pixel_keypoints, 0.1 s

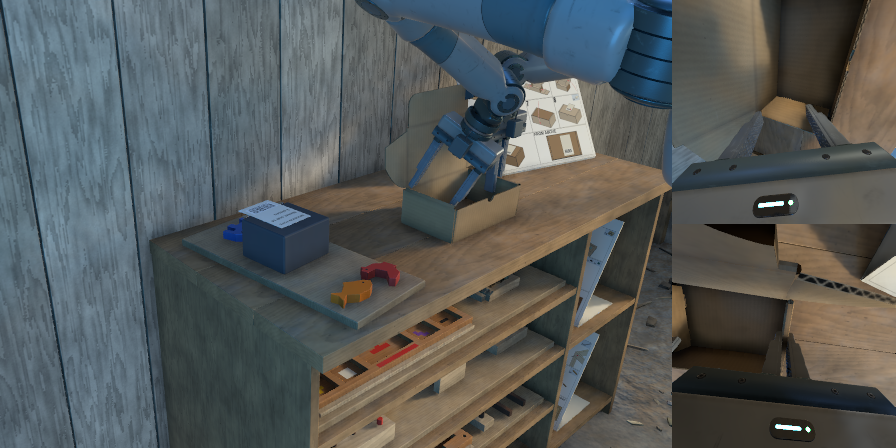R 352 -87 1518, -3 91 41, 74 -25 63, 8. L 197 -60 1382, -40 70 59, 73 63 -25, 80. Base. Camera 583, 3 -91 -41

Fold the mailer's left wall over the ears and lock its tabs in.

R661369502652447504657444500 L621393499611483499574437501
